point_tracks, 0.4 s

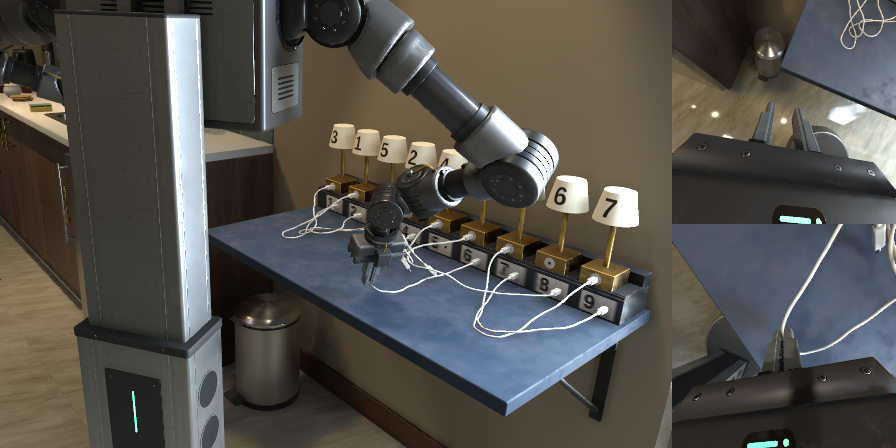R 72 120 1336, -15 75 64, 94 -8 32, 3. L -474 -129 1546, 34 64 69, 77 23 -60, 25. Base. Camera 604, 3 -94 -33
0: (378.0, 237.1, 1.259)
1: (362.6, 277.5, 1.332)
2: (372.1, 276.4, 1.339)
10: (123.8, 138.6, 1.464)
11: (156.0, 174.7, 1.533)
12: (145.8, 171.4, 1.560)
base: (0.000, 0.000, 0.000)

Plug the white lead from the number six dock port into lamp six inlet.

0: (384.3, 240.2, 1.244)
1: (367.7, 281.1, 1.316)
2: (375.9, 279.9, 1.323)
10: (123.7, 138.6, 1.463)
11: (155.9, 174.6, 1.532)
12: (145.7, 171.4, 1.559)
